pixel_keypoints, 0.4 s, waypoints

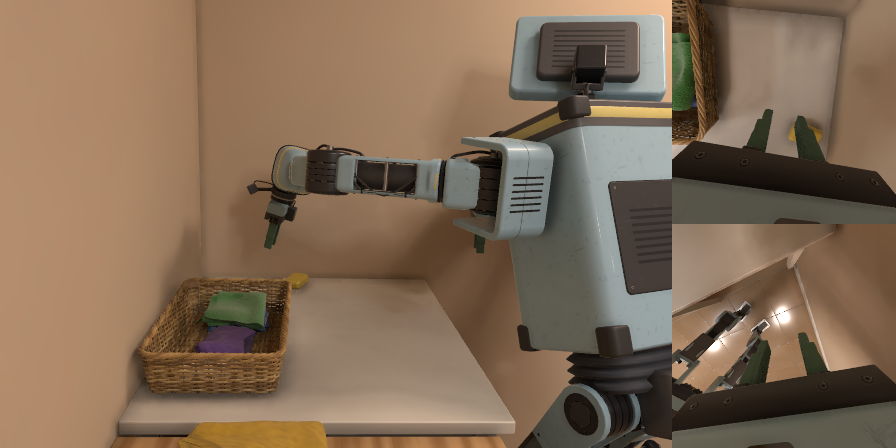R 397 62 1527, -2 97 22, 12 -22 97, 40. L -180 49 1506, -28 92 25, 13 -23 97, 32. Base. Camera 1337, 3 -97 -22

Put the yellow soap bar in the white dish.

R644469500 L449470503445525512433533509
